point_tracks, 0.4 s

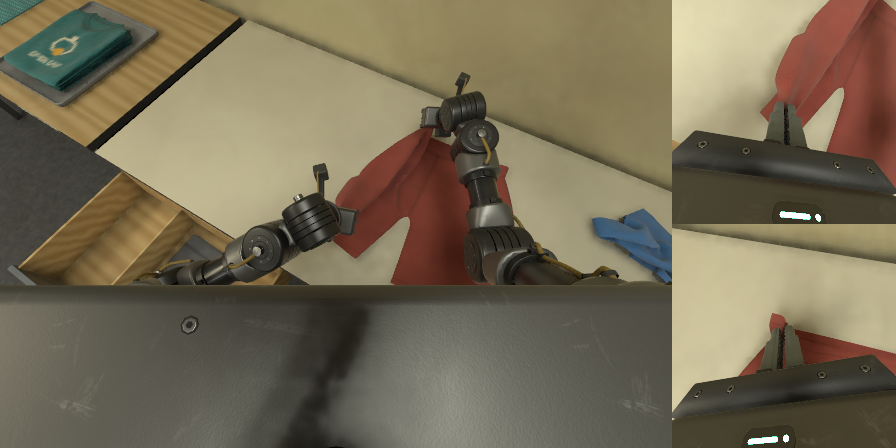R 277 -289 819, 3 -24 97, 100 5 -2, 6. L 4 -22 651, 20 -9 98, 96 19 -18, 4. Base. Head 0 66. Camera 876, 0 -41 -91
0: (447.1, 116.4, 0.703)
1: (427.9, 121.4, 0.820)
2: (436.9, 121.8, 0.819)
10: (324.2, 217.3, 0.534)
11: (341.9, 214.4, 0.649)
12: (331.8, 212.5, 0.654)
base: (0.000, 0.000, 0.000)
head: (0.000, 1.151)

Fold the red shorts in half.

0: (430.0, 107.9, 0.714)
1: (411.7, 114.3, 0.830)
2: (421.1, 114.3, 0.830)
10: (313.6, 211.6, 0.539)
11: (330.8, 208.9, 0.655)
12: (322.2, 207.8, 0.658)
base: (-0.012, 0.000, -0.063)
head: (0.001, 1.150)
